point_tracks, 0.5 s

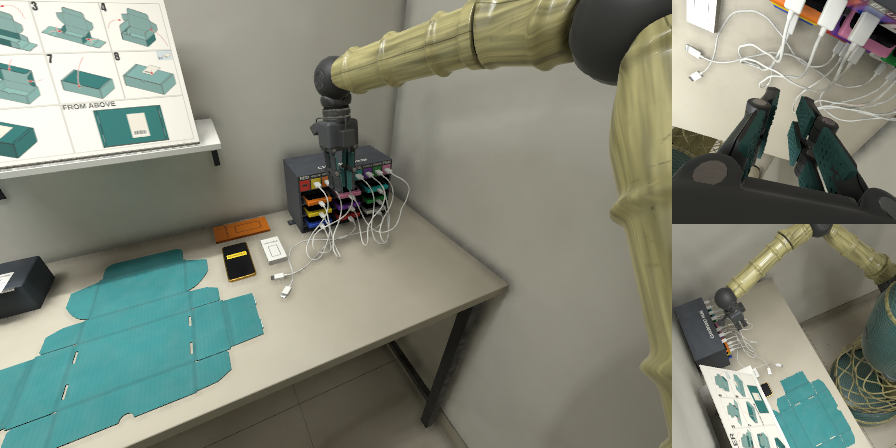R 14 -104 735, 8 89 44, 87 -28 41, 22. Base. Camera 532, 0 -83 -56
0: (337.0, 131.2, 0.682)
1: (333.3, 182.9, 0.726)
2: (347.8, 179.1, 0.744)
base: (0.000, 0.000, 0.000)

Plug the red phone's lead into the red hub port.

0: (306.5, 148.3, 0.622)
1: (312.6, 204.5, 0.662)
2: (321.1, 194.1, 0.703)
